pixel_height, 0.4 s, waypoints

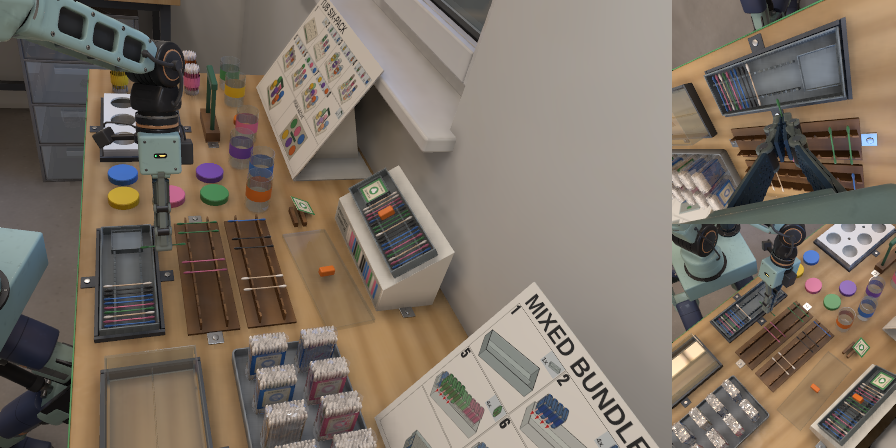R -173 644 694, 11 94 -32, -28 34 90, 0. Camera 701, 11 63 77, 98 -18 0

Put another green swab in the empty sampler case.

R130256047500500501499
